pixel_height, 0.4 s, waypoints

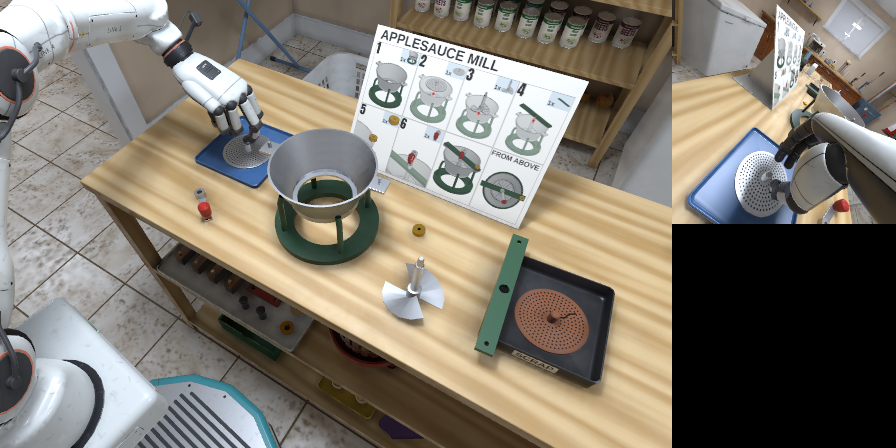R -244 657 786, 5 100 -2, 89 -6 -45, 30, tips 22 41 176, 34 92 178, 8 92 178, -14 57 94, -30 55 84. Base. Camera 729, -3 79 61, 100 3 0

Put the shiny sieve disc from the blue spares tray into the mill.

R245141032500500500501t500500500m500501500r500500500l501500500 B500500500
